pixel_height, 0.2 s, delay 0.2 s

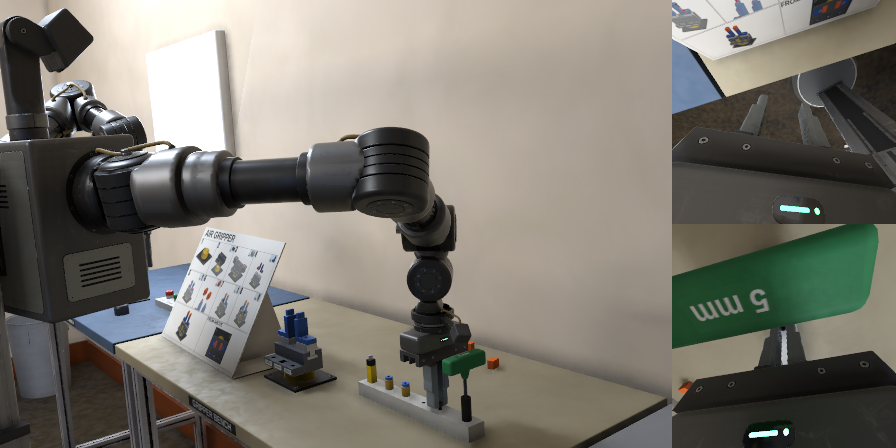R 136 456 1108, 0 100 0, -81 0 -59, 9. L -446 273 1532, 0 100 0, 9 0 -100, 44. Base. Camera 500, -1 14 99, 100 7 0

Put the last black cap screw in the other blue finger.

R433381071500506500491 L144263227 B500500500
